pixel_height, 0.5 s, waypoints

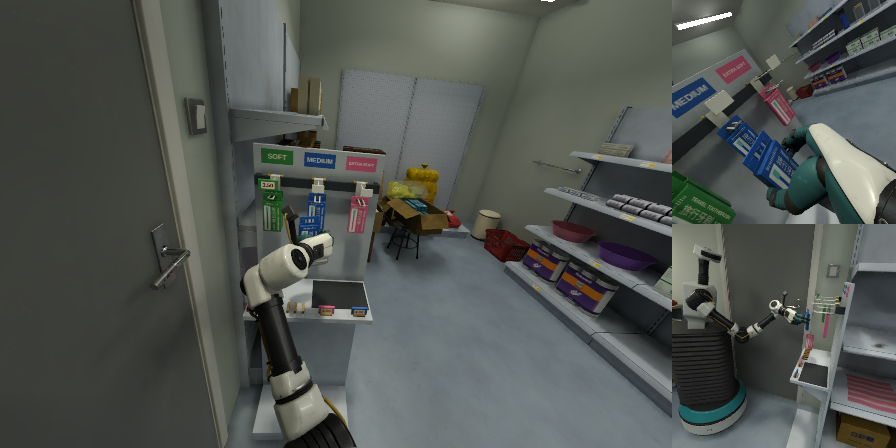R -45 319 604, -35 30 89, 93 0 37, 50, tips 15 14 124, 24 79 125, 6 79 125, -10 42 56, -22 42 51. Base. Head -35 16. Camera 602, 4 41 91, 100 -10 0

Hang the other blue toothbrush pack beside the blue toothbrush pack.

R315221321501535499485t502515498i499493499m500493498r500500500l500500500 B500500500 E501500
